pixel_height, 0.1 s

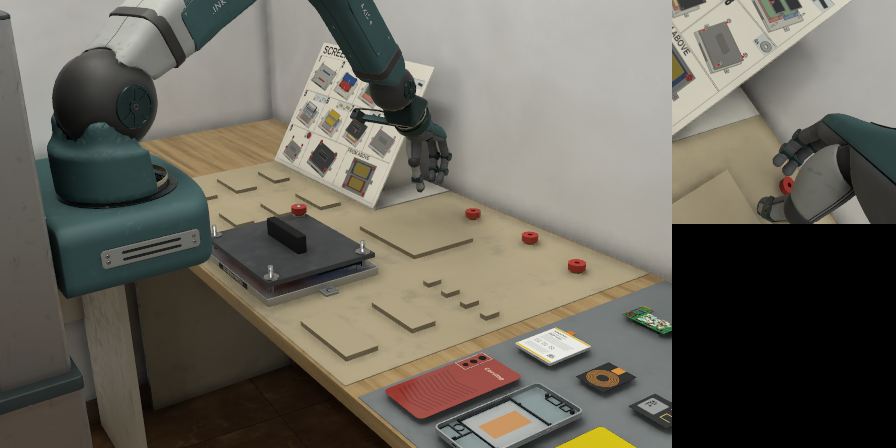R 155 482 1449, 5 100 6, 64 -8 77, 36, tips 15 21 125, 24 72 125, 6 72 125. Base. Camera 568, -1 36 93, 100 3 0

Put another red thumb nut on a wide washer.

R453177085502506498500t500501500i500500500m500500500
